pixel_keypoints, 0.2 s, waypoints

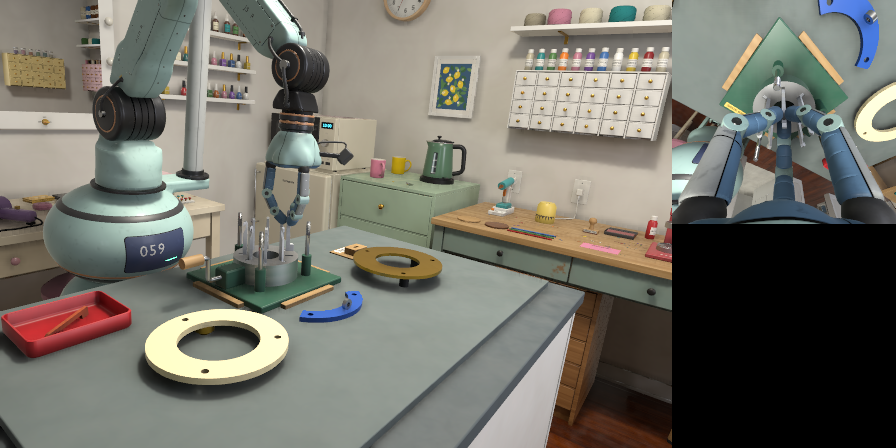R -84 -14 826, -10 97 22, -44 15 -88, 4, tips 0 -10 146, 9 5 147, -8 5 147. Base. Camera 334, 7 -97 -25

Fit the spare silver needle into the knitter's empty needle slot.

R458388500455488498450489504t500503499i495497497m503499498 B500500500
